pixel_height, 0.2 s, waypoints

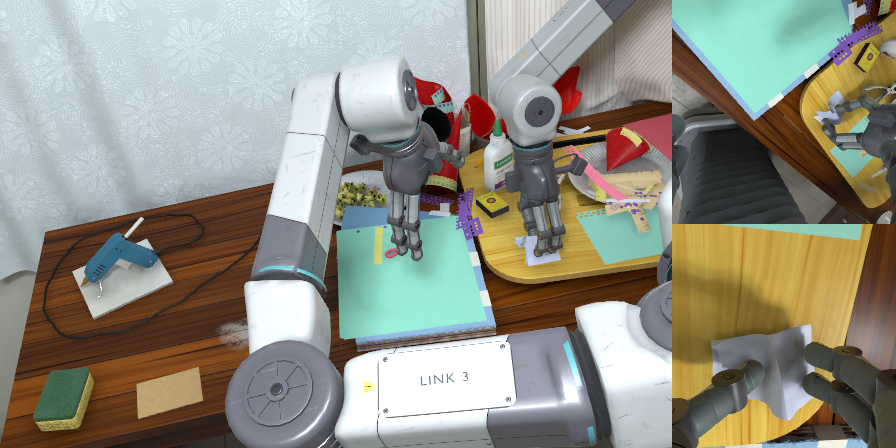R 208 858 975, 4 98 -18, 23 -19 -95, 26, tips 0 -22 145, 12 21 146, -12 20 146. L 37 660 848, 22 93 30, 54 -37 75, 126, tips 0 75 145, 12 -74 147, -12 -74 147. Camera 917, -9 62 78, 99 14 0

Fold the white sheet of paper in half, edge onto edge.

R538239058496500498501t500500500i500500500m500500500 L432202257
